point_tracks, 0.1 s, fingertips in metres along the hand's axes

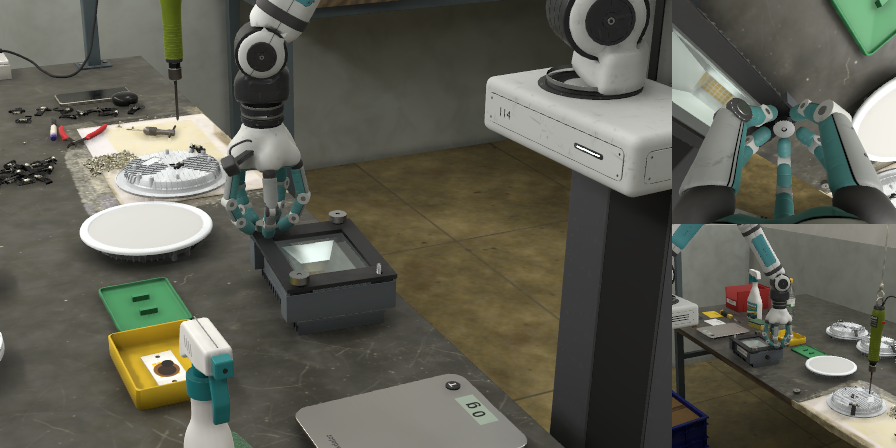R -102 -4 1610, 0 92 40, -22 -39 90, 34, tips 0 -26 147, 24 -8 146, 14 20 146, -15 20 146, -24 -8 146. Camera 716, 0 -92 -39
0: (262.2, 140.9, 1.563)
1: (267.5, 227.3, 1.586)
2: (261.3, 212.9, 1.635)
3 thumb: (0.000, -0.026, 0.147)
4 index: (0.024, -0.008, 0.146)
5 middle: (0.014, 0.020, 0.146)
6 ring: (-0.015, 0.020, 0.146)
7 little: (-0.024, -0.008, 0.146)

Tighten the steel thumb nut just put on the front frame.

0: (262.0, 141.3, 1.564)
1: (275.0, 226.2, 1.592)
2: (253.3, 214.7, 1.631)
3 thumb: (0.000, -0.026, 0.146)
4 index: (0.025, -0.007, 0.146)
5 middle: (0.015, 0.020, 0.146)
6 ring: (-0.015, 0.021, 0.146)
7 little: (-0.025, -0.008, 0.146)
